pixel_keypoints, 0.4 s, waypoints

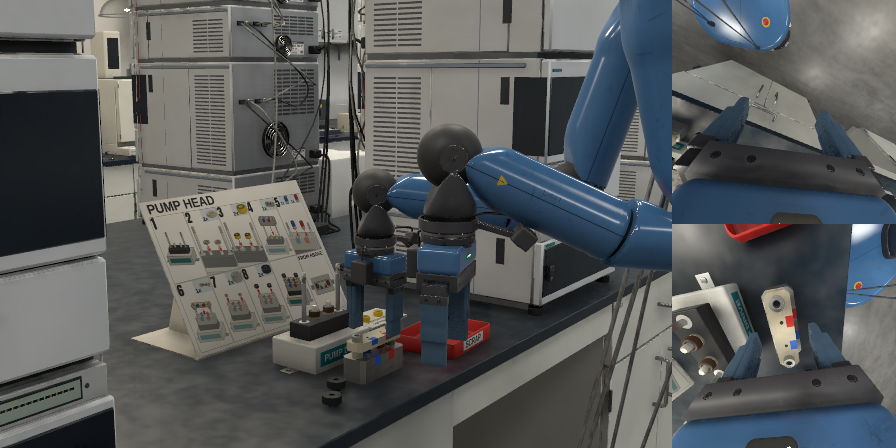R 64 167 1462, 0 98 18, 78 11 -62, 66. L 131 141 1050, 0 98 18, -36 17 -92, 94. Base. Camera 506, 0 -98 -18

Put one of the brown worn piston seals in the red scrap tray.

R511493529498592521523599535 L610528500 B500500500
